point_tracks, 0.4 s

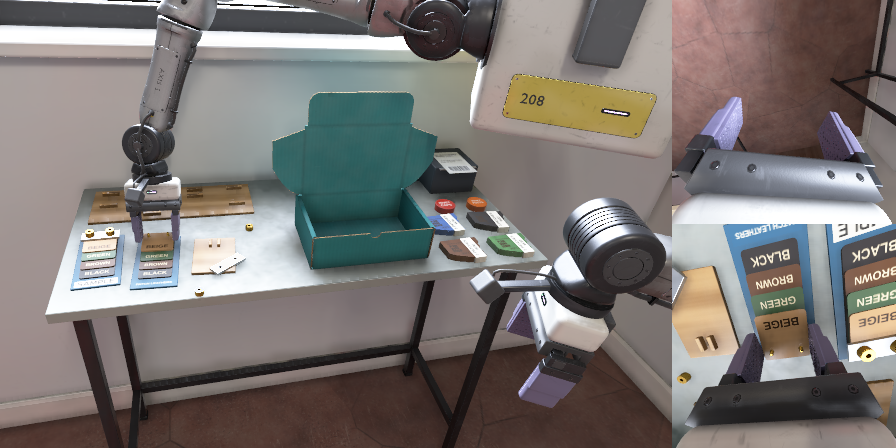R -345 17 952, -1 96 28, -97 5 -22, 56. L 233 159 585, -24 80 55, 16 -53 84, 94. Base. Camera 1395, 8 -83 -54
0: (150.9, 170.5, 0.918)
1: (177.2, 230.8, 0.960)
2: (135.5, 233.0, 0.943)
10: (582.7, 282.8, 0.519)
11: (523.1, 323.5, 0.632)
12: (539.9, 396.2, 0.537)
base: (0.000, 0.000, 0.000)

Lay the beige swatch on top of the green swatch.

0: (151.2, 172.0, 0.920)
1: (180.3, 232.0, 0.964)
2: (132.8, 234.5, 0.944)
10: (582.8, 283.0, 0.519)
11: (523.2, 323.6, 0.632)
12: (540.0, 396.4, 0.537)
